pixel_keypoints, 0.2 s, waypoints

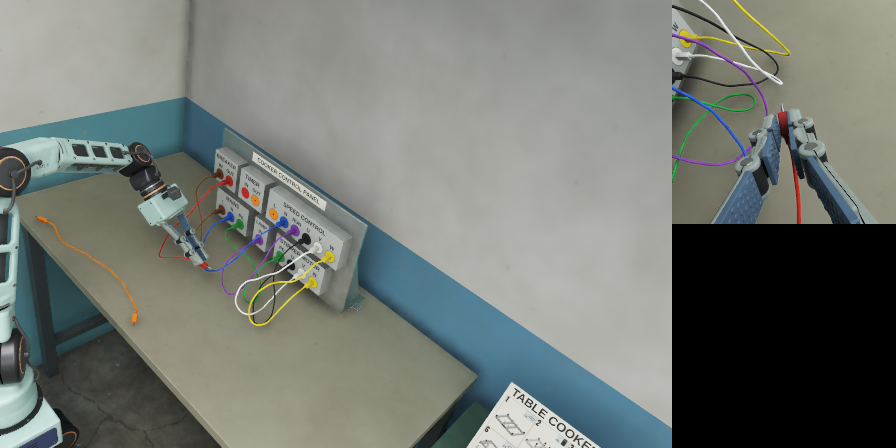R -347 79 1404, 50 83 24, -39 46 -79, 10. Base. Camera 1072, 20 -80 -57

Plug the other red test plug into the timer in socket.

R334478500366530506363537511 B500500500
